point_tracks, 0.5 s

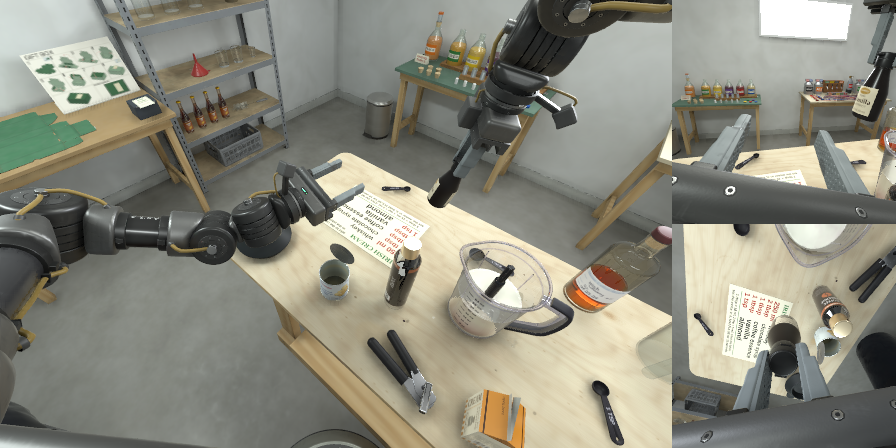R 224 -107 521, -13 57 81, -20 78 -59, 26. L 23 -99 611, 81 -46 38, 58 72 -37, 68. Base. Head 5 49. Camera 691, 0 -66 -75
0: (499.9, 102.2, 0.424)
1: (459.7, 154.8, 0.534)
2: (461.0, 171.9, 0.507)
10: (297.3, 200.4, 0.566)
11: (358.9, 190.1, 0.595)
12: (334.0, 162.6, 0.628)
base: (0.000, 0.000, 0.000)
head: (0.086, 0.849)

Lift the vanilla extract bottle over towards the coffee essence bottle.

0: (409.7, 88.5, 0.467)
1: (393.8, 139.2, 0.578)
2: (385.9, 150.7, 0.558)
10: (297.3, 200.5, 0.566)
11: (358.9, 190.2, 0.595)
12: (334.0, 162.6, 0.628)
